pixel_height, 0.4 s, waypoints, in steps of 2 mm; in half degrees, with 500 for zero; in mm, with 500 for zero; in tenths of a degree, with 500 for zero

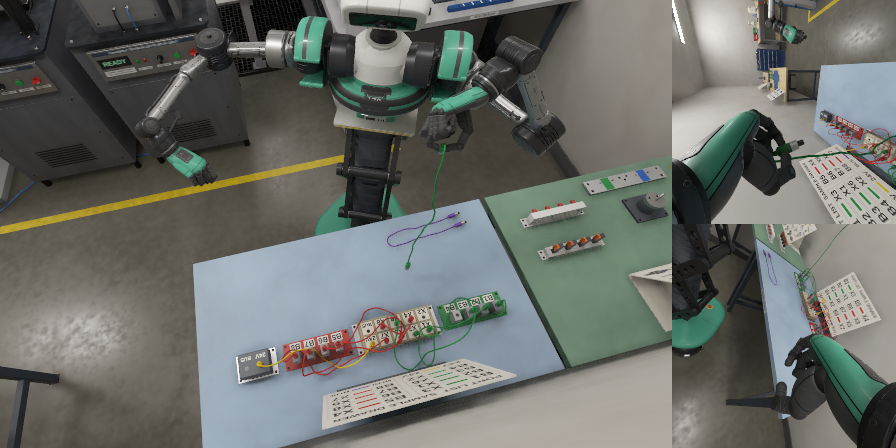R -452 938 665, -3 99 -10, 93 -1 -38, 15, tips 17 26 107, 17 68 108, 6 43 74, -10 40 66, -21 39 59. L 203 601 487, -13 69 -71, 99 1 -17, 3, tips 19 -33 107, 18 -58 108, 7 -45 63, -10 -43 56, -22 -42 51. Base. Camera 2021, -3 88 47, 100 3 0

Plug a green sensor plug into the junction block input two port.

R202180541500500500500i500500500r500500500l500500500 L439153710500500500497t500495498i501506497m500500500r500500500l501501501 B500500500
